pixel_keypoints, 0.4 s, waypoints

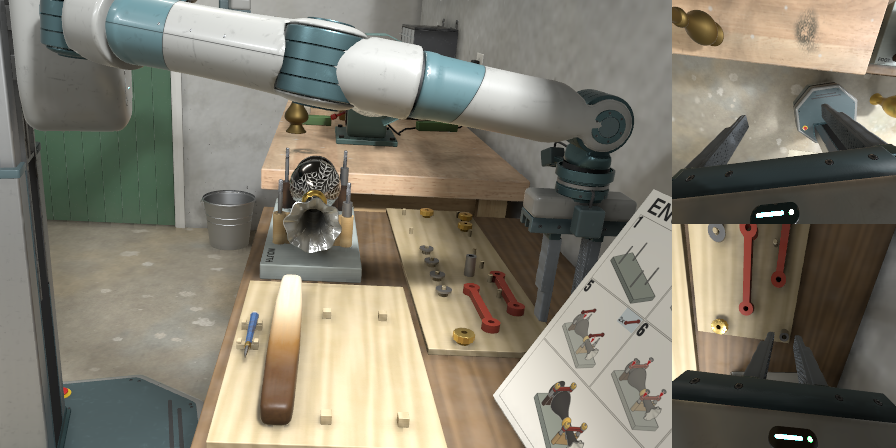R 302 118 854, -5 94 33, 100 5 3, 34. L -248 -395 1585, -6 94 33, 27 33 -91, 128. Base. Camera 1237, 5 -94 -33

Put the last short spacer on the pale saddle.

R731536512698656511734658511 L402191500405270500398261500 B500500500
